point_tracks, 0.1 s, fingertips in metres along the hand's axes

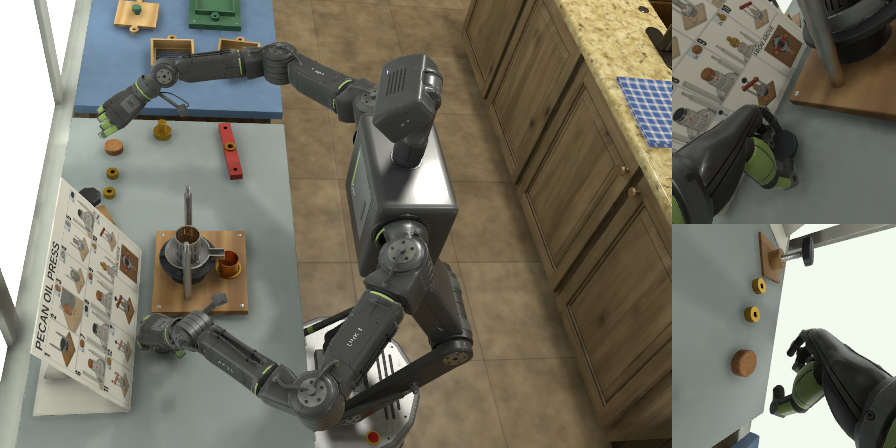R -600 -258 1877, -69 24 69, -40 67 -63, 33, tips 15 14 109, 15 80 110, 6 44 74, -10 41 66, -21 39 59. L -385 271 1586, -14 62 77, 83 50 -25, 27, tips 16 -18 107, 17 -77 108, 6 -44 67, -9 -40 59, -21 -40 54. Base. Camera 1447, 15 -63 -77
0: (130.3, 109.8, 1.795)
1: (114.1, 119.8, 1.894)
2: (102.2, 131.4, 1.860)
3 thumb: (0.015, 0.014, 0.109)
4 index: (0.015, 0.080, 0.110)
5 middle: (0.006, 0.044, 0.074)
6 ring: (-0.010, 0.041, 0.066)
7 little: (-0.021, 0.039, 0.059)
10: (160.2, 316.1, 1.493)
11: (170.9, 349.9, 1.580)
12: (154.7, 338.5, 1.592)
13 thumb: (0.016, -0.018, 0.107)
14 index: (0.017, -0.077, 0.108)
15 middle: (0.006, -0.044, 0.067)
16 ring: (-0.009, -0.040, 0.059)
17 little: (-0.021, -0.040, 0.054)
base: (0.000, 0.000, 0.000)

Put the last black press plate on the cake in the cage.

0: (130.5, 109.6, 1.794)
1: (114.2, 119.6, 1.893)
2: (102.3, 131.3, 1.860)
5 middle: (0.006, 0.044, 0.073)
10: (159.5, 308.1, 1.469)
11: (167.7, 341.0, 1.557)
12: (156.5, 333.1, 1.565)
13 thumb: (0.017, -0.029, 0.105)
14 index: (0.018, -0.067, 0.105)
15 middle: (0.006, -0.044, 0.065)
16 ring: (-0.010, -0.041, 0.057)
17 little: (-0.021, -0.041, 0.052)
